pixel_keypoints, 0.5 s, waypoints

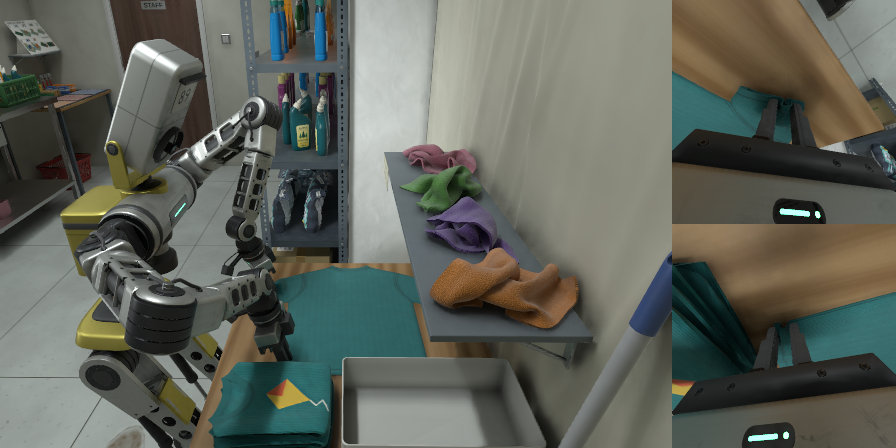R -111 302 993, 27 86 43, 2 -45 89, 17. L -182 174 1248, 28 78 56, -50 -38 78, 20. Base. Camera 1559, -1 -89 -45

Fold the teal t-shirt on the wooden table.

R432637505449705512451694499 L418545501433588499436597504 B500500500
